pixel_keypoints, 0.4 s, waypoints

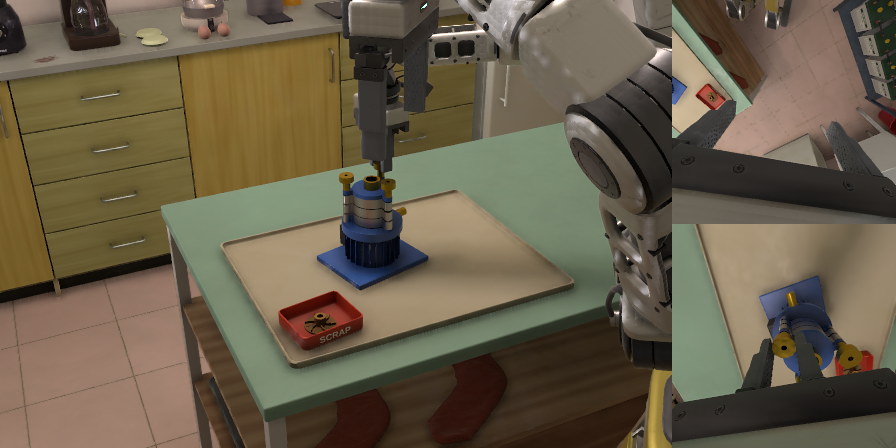R 83 -114 1458, 3 87 49, 52 40 -76, 26. L 55 -95 732, 3 87 49, -37 46 -81, 110. Base. Camera 804, -3 -87 -49

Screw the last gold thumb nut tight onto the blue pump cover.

R543314500542400498546412501 L559150499 B500500500
